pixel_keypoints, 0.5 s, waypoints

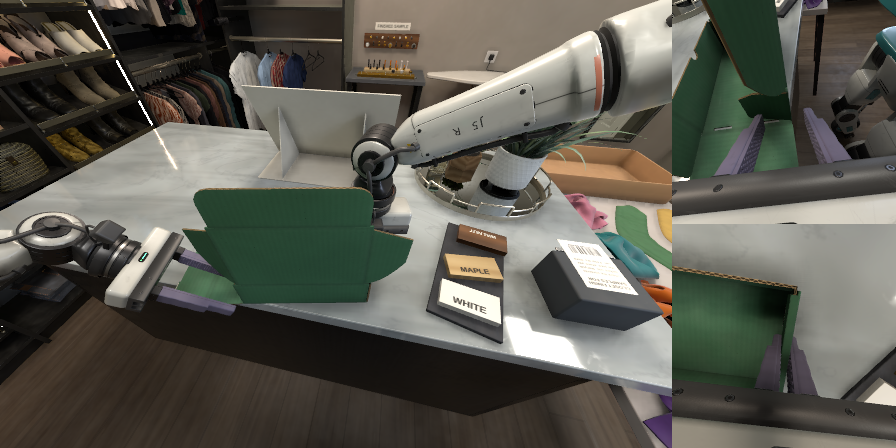R 57 86 496, 0 71 70, 100 -1 1, 9. L -199 130 444, 80 42 43, 1 71 -71, 58. Base. Head 0 45. Camera 434, 0 -71 -70

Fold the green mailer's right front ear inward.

R531499502521558502530558502 L313506600365574625379530612 B500500500
